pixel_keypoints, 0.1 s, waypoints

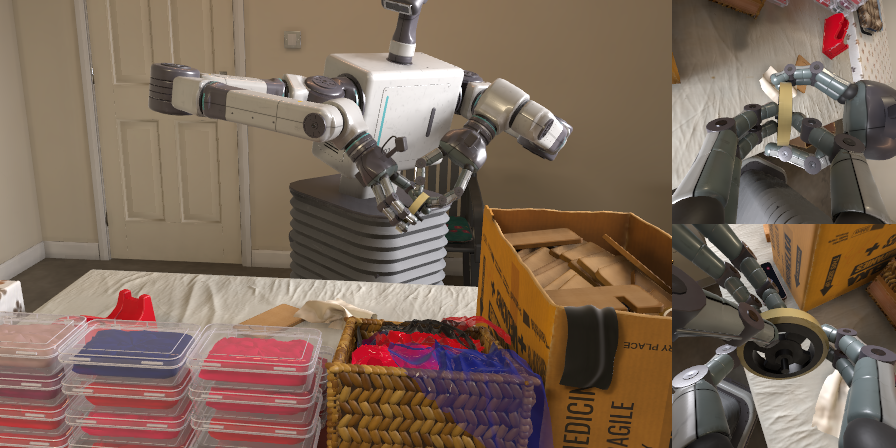R 149 -18 1210, 62 78 -9, -46 26 -85, 79, tips 0 -50 146, 12 45 147, -12 47 147. L 171 -54 1206, -64 76 -11, -77 -62 15, 12, tips 0 15 145, 12 -13 146, -12 -14 147. Camera 504, 1 -96 -28

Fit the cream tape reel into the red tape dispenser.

R537411500584476495569493505t500501500i500500501m500500501 L628385500585450499593460501t500482492i500514494m500515494
